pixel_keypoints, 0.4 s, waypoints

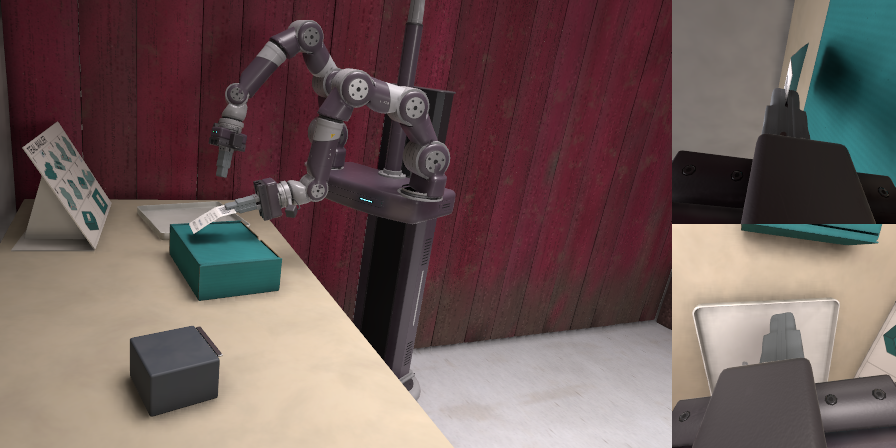R -328 -147 1496, -19 98 1, -64 -12 -76, 0. L -263 -39 1300, -91 26 -31, 12 91 39, 0. Base. Camera 551, 11 -95 -30

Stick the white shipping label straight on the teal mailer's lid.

R394361500 L440458500395483501394468499 B459462556
